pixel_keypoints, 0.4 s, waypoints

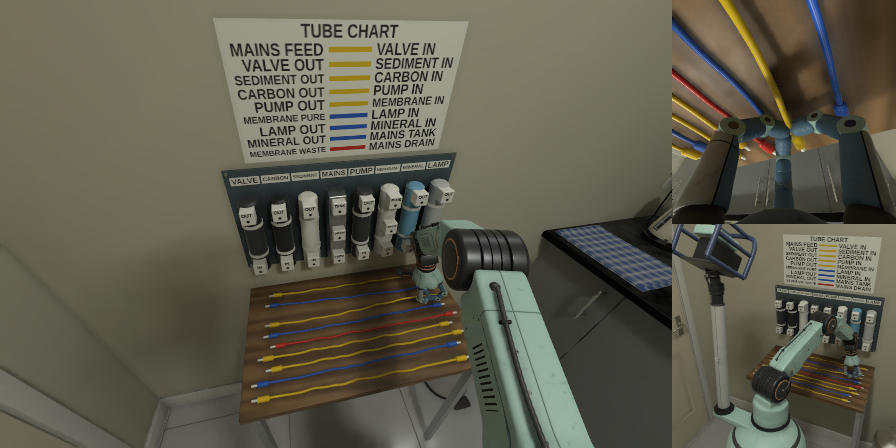R 323 264 878, 22 84 49, 75 -47 47, 1, tips 0 -1 131, 11 10 131, -9 4 131. Base. Head -8 36. Camera 1547, 0 -81 -59

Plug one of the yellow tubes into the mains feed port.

R575569438576612447578599464t500520481i474481474m523487475 B499500500 E500500
